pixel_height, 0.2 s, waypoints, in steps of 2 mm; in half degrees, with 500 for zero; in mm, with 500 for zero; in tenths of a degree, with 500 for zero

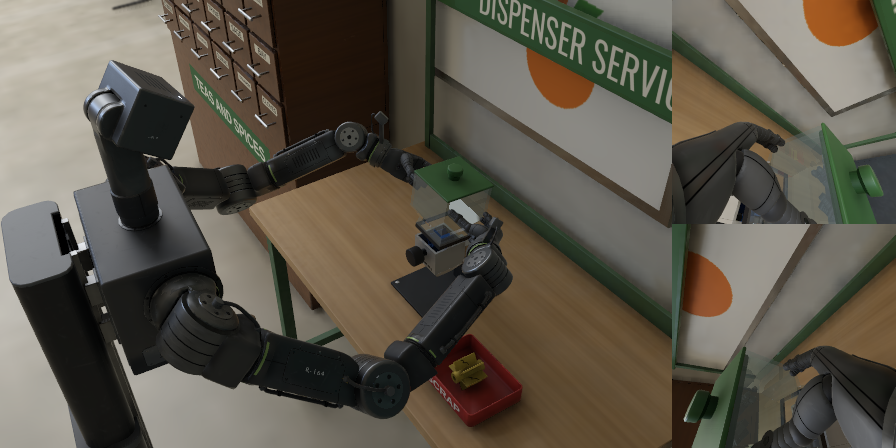R 206 921 1154, -46 -6 89, 75 52 42, 81, tips 13 -10 102, 20 89 104, 6 90 105, -8 34 55, -18 33 49. L 141 910 1267, 51 10 -86, -71 -51 -48, 81, tips 13 10 103, 20 -89 104, 5 -90 105, -9 -34 55, -18 -32 50. Base. Camera 1945, -4 62 78, 100 7 0

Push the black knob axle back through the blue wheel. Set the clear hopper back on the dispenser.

R464216510501499500492t502504501i500500500m500491502r500500500l501500499 L431183515500502500491t500496501i500500500m501511503r500500499l501500500
